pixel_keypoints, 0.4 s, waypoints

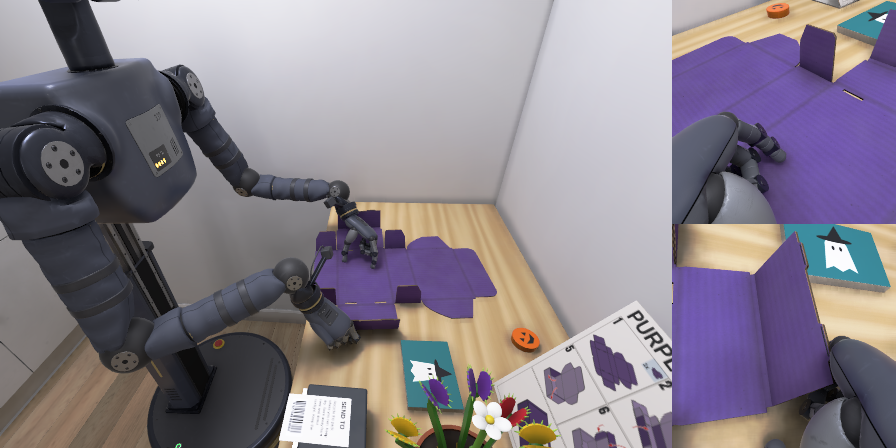R -2 262 771, -3 61 79, 83 46 -33, 28, tips 17 17 107, 16 76 108, 6 44 74, -10 40 66, -21 39 60. L 72 112 958, -13 98 15, -92 -17 35, 50, tips 20 -1 124, 16 -88 126, 7 -44 74, -10 -40 65, -21 -39 58. Base. Camera 660, -4 -82 -57

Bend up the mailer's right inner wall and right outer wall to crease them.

R501632507492654504505668507t500499500i500499500m500500500r500500499l500500500 L526503507512557506531564509t496497500i499499500m500500500r500500499l499500499 B500500500
